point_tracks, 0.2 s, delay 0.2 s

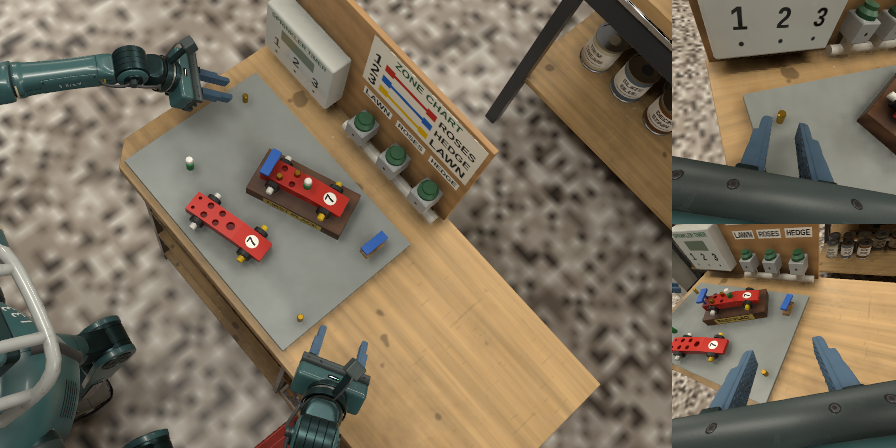R 10 195 1222, 19 -53 82, 93 36 2, 62. L -228 -273 1505, 71 8 70, 19 93 -30, 27. Base. Camera 1420, 12 -33 -94
0: (326.2, 393.6, 1.123)
1: (317.8, 332.2, 1.222)
2: (364.0, 349.9, 1.223)
10: (171.5, 75.7, 1.422)
11: (224.4, 98.6, 1.498)
12: (220.9, 78.3, 1.512)
base: (0.000, 0.000, 0.000)

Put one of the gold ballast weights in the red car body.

0: (325.7, 393.2, 1.124)
1: (317.8, 331.8, 1.222)
2: (363.9, 350.0, 1.223)
10: (191.7, 78.4, 1.447)
11: (242.7, 100.8, 1.523)
12: (239.1, 80.9, 1.537)
